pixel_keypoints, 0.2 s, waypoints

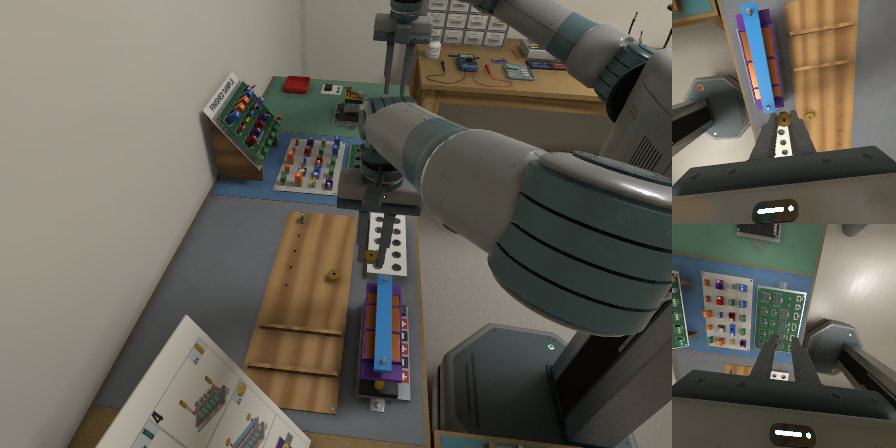R 147 -339 1037, -3 75 66, 99 10 -6, 28. L 63 55 736, -4 74 67, -99 -10 6, 24. Base. Camera 669, 3 -75 -67

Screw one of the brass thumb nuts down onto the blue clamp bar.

R564223501548296501567298501 L558488495541563494559566495 B499500500
